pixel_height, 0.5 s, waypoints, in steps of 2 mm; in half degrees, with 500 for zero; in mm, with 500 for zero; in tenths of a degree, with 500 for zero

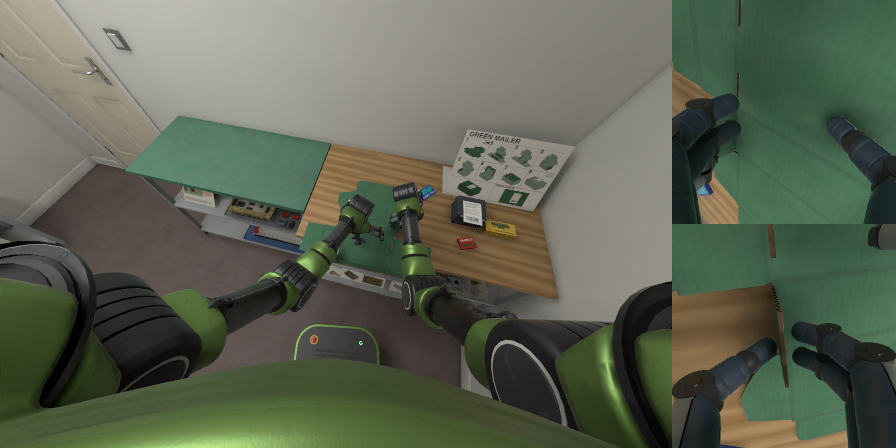R 269 846 477, -16 98 11, -96 -18 22, 11, tips 0 -14 144, 12 14 146, -12 14 146. L 150 859 418, 56 83 -8, -82 56 12, 69, tips 0 43 145, 12 -43 147, -12 -43 147. Base. Camera 1702, 0 87 50, 100 0 0

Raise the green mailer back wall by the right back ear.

R397224428500499499492t500502501i500495501m500497500 L370239416500500499523t500523498i500500500m500499500 B500500500
